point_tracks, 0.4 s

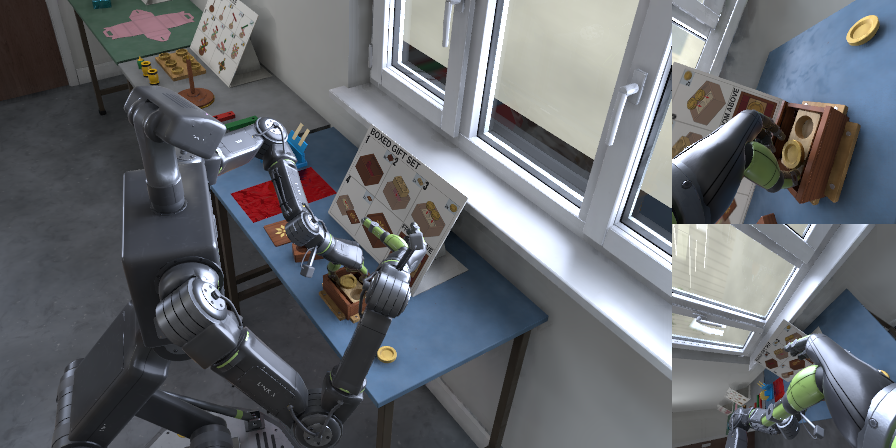R 109 4 1353, -37 -61 70, 83 12 55, 96, tips 15 -12 123, 21 106 124, 4 106 125, -13 107 122, -28 104 102. L 33 139 1753, 5 57 82, -100 -3 8, 34, tips 15 -13 124, 15 -81 125, 7 -44 72, -10 -41 62, -21 -40 57. Base. Camera 1268, 0 -78 -63
0: (417.3, 264.2, 1.269)
1: (366.5, 221.5, 1.322)
2: (412.1, 228.4, 1.385)
3: (0.015, -0.012, 0.123)
4: (0.021, 0.106, 0.124)
5: (0.004, 0.106, 0.125)
6: (-0.013, 0.107, 0.122)
7: (-0.028, 0.104, 0.102)
10: (346.0, 251.7, 1.655)
11: (337.3, 276.3, 1.756)
12: (358.1, 277.0, 1.751)
13: (0.015, -0.013, 0.124)
14: (0.015, -0.081, 0.125)
15: (0.007, -0.044, 0.072)
16: (-0.010, -0.041, 0.062)
17: (-0.021, -0.040, 0.057)
base: (0.000, 0.000, 0.000)

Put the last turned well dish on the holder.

0: (417.2, 264.1, 1.269)
1: (366.3, 221.4, 1.322)
2: (412.0, 228.3, 1.385)
10: (351.9, 242.0, 1.616)
11: (342.5, 272.9, 1.707)
12: (364.0, 272.5, 1.704)
15: (0.007, -0.043, 0.074)
16: (-0.010, -0.041, 0.065)
17: (-0.021, -0.039, 0.059)
